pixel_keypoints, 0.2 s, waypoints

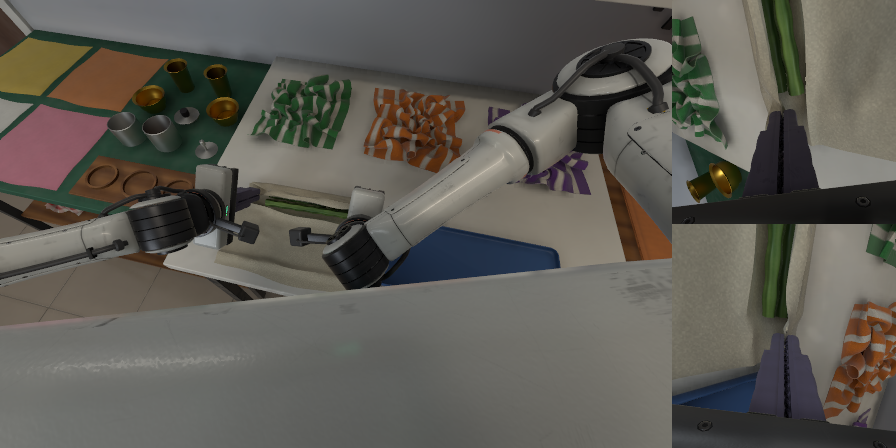R 59 -24 578, 14 -24 96, 17 -95 -27, 2. L -176 -63 599, 14 -24 96, -17 95 26, 2. Base. Head -6 62. Camera 1326, 0 -47 -88

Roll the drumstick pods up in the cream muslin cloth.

R524510503527491500528479503 L386477503416464500416454502 B500500500 E500500
